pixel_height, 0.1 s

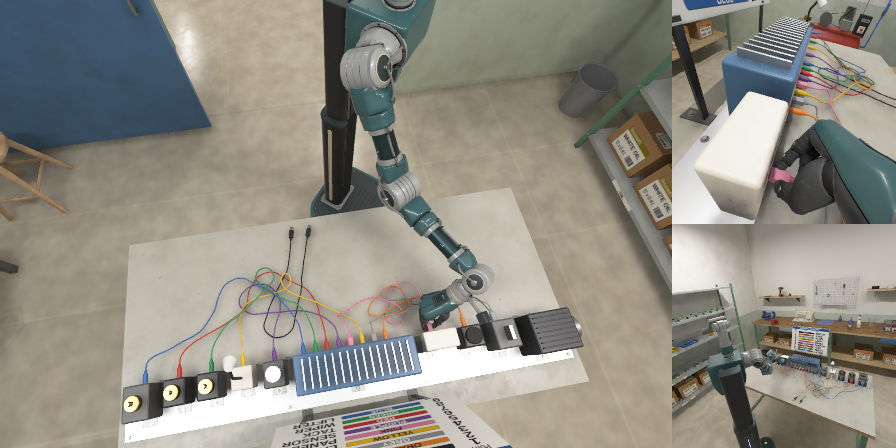R 288 1087 123, 4 91 -42, -100 0 -9, 2, tips 9 34 123, 16 58 126, 6 45 63, -10 43 56, -22 42 51. Base. Camera 1142, 1 92 39, 100 -1 0

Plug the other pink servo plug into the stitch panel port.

R429326055499499500498t511535482i509461477m500500500r500500500l500500500 B500500500
